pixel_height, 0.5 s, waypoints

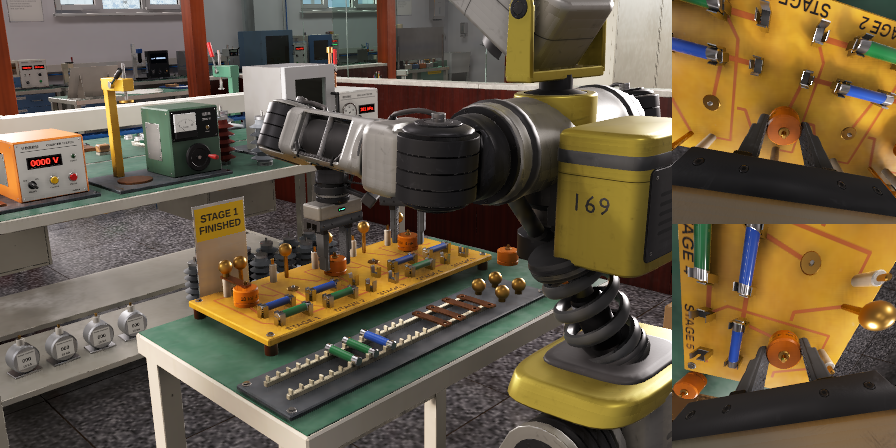R 139 430 1432, 0 100 0, -95 0 30, 43. L -16 429 1290, 0 100 0, -73 0 -68, 43. Base. Camera 483, -1 27 96, 100 3 0

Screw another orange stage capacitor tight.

R407237054500637500495 L334260054500637500495 B500500500
